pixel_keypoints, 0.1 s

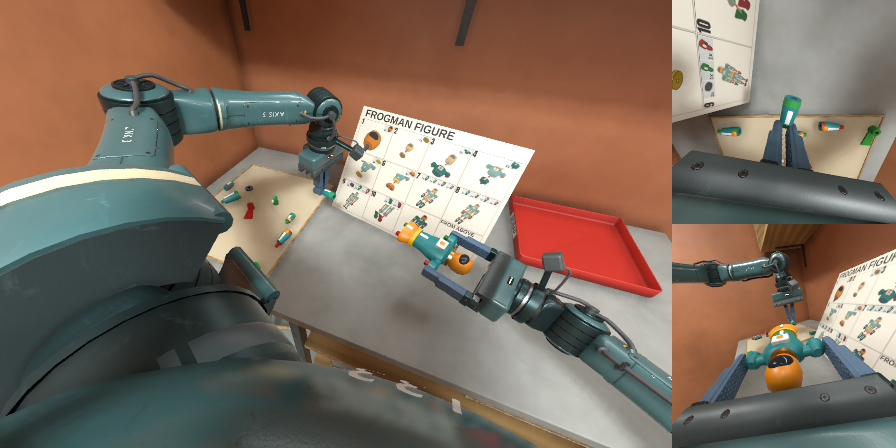R 199 56 480, -75 -49 44, 66 -53 54, 102. L -40 -92 672, -7 68 73, -60 55 -57, 7. Base. Head 47 44. Camera 527, 0 -72 -69

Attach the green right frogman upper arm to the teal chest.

R673602500591571505618518494 L511385438504452451508446445 B500500500
